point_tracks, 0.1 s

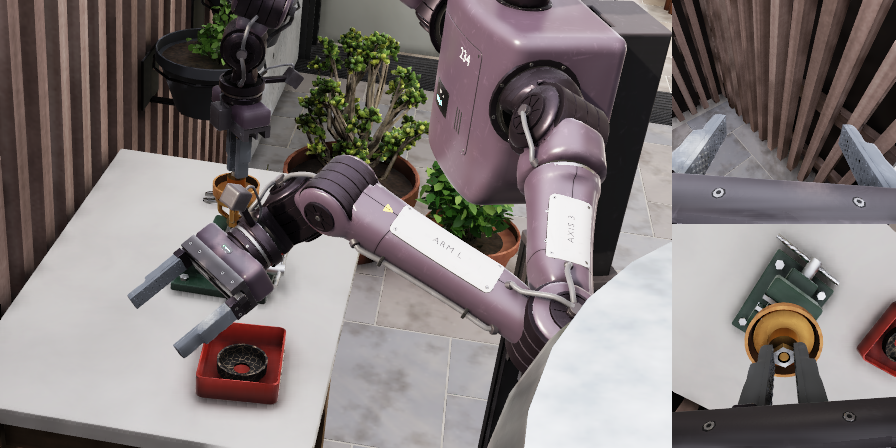R -157 -91 1728, -9 85 51, 53 48 -70, 16. L -198 109 1241, -75 62 -25, -60 -46 66, 98. Base. Camera 1839, 9 -85 -51
0: (240.3, 96.7, 1.667)
1: (231.3, 160.5, 1.741)
2: (241.9, 170.6, 1.716)
10: (242.3, 253.2, 1.270)
11: (136.9, 293.0, 1.279)
12: (187.8, 346.5, 1.202)
base: (0.000, 0.000, 0.000)

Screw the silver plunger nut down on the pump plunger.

0: (240.3, 97.1, 1.666)
1: (232.8, 159.2, 1.746)
2: (240.6, 172.9, 1.710)
10: (242.3, 253.3, 1.270)
11: (136.9, 293.0, 1.279)
12: (187.8, 346.5, 1.202)
